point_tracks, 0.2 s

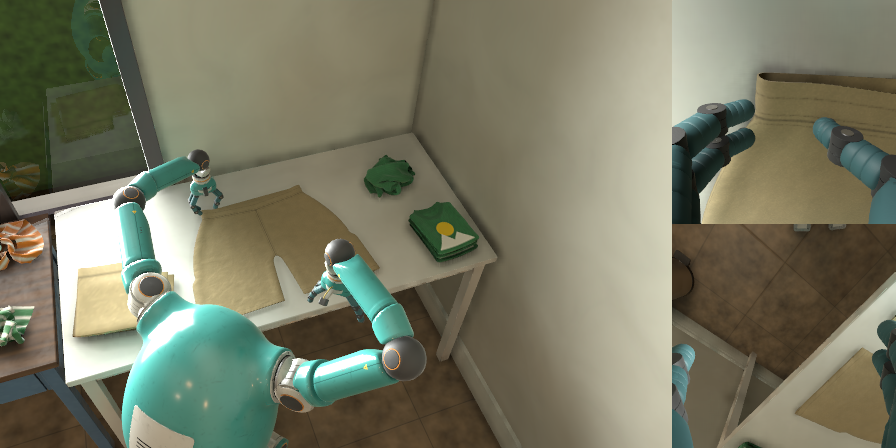R 1 223 1545, -4 65 76, -89 -37 28, 126, tips 0 -75 146, 12 74 147, -12 74 147. L -469 -60 2078, -5 65 76, 92 -27 29, 42, tips 0 30 145, 12 -29 147, -12 -29 147. Base. Camera 1608, 4 -65 -76
0: (337.1, 280.0, 1.454)
1: (359.6, 316.7, 1.525)
2: (311.8, 294.5, 1.566)
3: (0.000, -0.075, 0.146)
4: (0.012, 0.074, 0.147)
5: (-0.012, 0.074, 0.147)
10: (202.0, 183.4, 1.987)
11: (214.4, 204.3, 2.087)
12: (197.8, 208.7, 2.069)
13: (0.000, 0.030, 0.145)
14: (0.012, -0.029, 0.147)
15: (-0.012, -0.029, 0.147)
base: (0.000, 0.000, 0.000)

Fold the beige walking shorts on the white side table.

0: (338.2, 280.0, 1.453)
1: (360.3, 316.2, 1.526)
2: (312.1, 294.1, 1.563)
10: (201.9, 183.4, 1.987)
11: (214.4, 204.4, 2.087)
12: (197.8, 208.8, 2.069)
14: (0.012, -0.029, 0.146)
15: (-0.012, -0.029, 0.146)
